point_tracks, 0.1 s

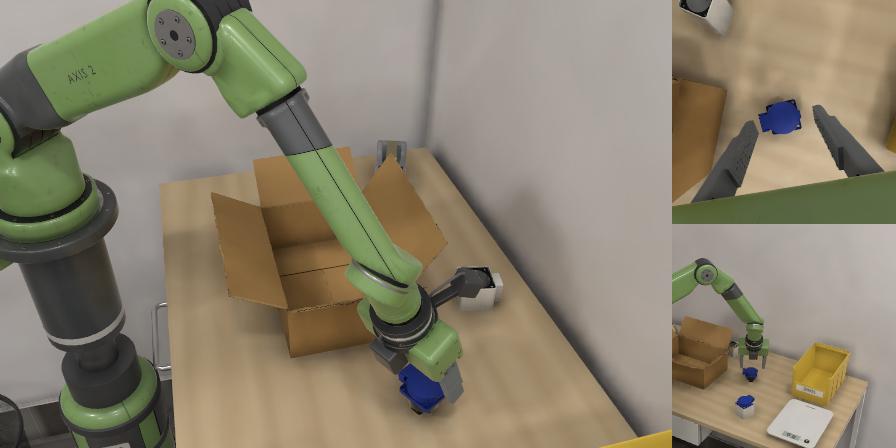R 111 181 773, 28 58 76, 67 45 -59, 73. Camera 682, 0 -80 -61
0: (406.9, 326.0, 0.681)
1: (398.5, 349.6, 0.800)
2: (456.1, 394.6, 0.745)

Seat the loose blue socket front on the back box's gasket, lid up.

0: (405.3, 329.2, 0.688)
1: (397.1, 352.1, 0.807)
2: (454.2, 396.7, 0.752)
